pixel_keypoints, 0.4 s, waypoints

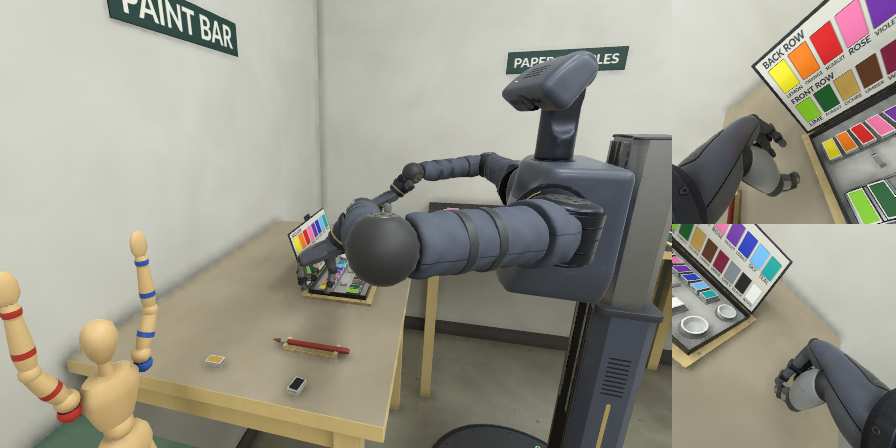R 148 11 1254, -4 96 28, -99 -7 8, 0, tips 14 37 123, 19 48 125, 6 44 68, -10 41 61, -21 40 55. L -50 151 849, -4 95 30, 98 10 -17, 27, tips 15 -17 125, 15 -76 126, 6 -43 74, -10 -40 65, -22 -40 57. Camera 433, -1 -96 -28

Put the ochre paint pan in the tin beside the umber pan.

R543454500t501502499i500502500m500500500r500500500l500500500 L428553346440635352419630353t500500500m500500500r500500501l501501503
